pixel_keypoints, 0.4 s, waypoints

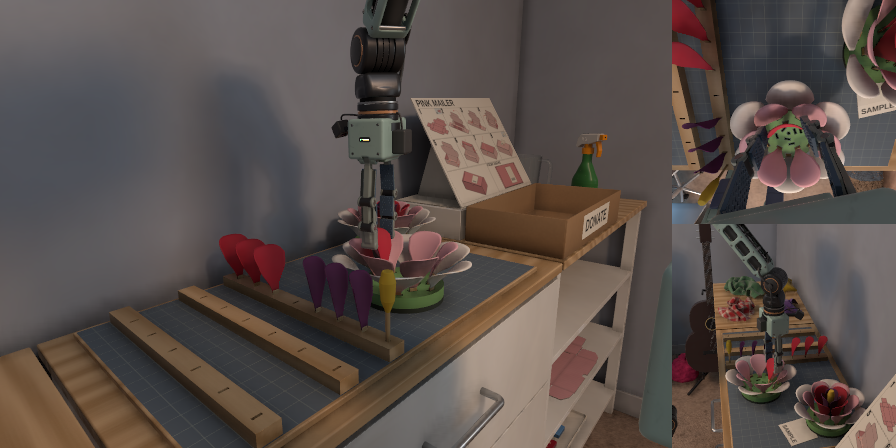R 71 11 724, 3 97 24, 49 -22 84, 57. Base. Camera 1108, -3 -97 -25

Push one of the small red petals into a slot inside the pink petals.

R537408510531522513548509499 B500500500
